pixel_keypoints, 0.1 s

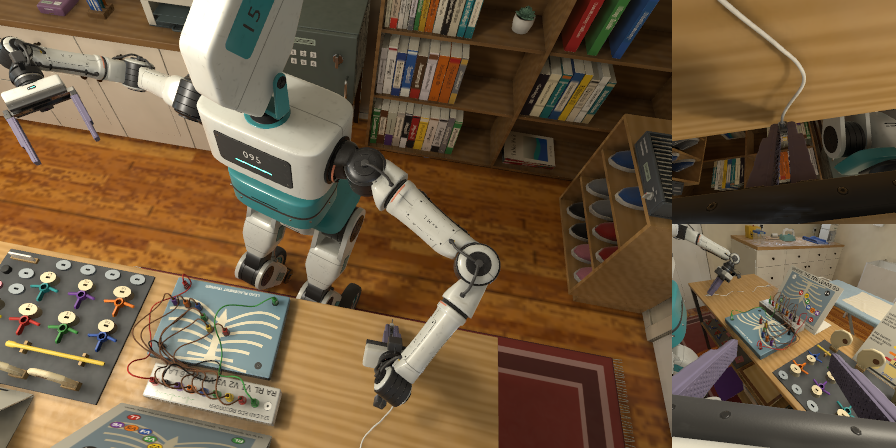R -647 -184 1038, 49 87 -2, -83 46 -31, 128. L 145 280 1136, 11 -20 97, -98 -18 8, 11. Base. Camera 1145, 2 -53 -84

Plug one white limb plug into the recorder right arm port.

R207319500 L558678472553645475561647476 B500500500
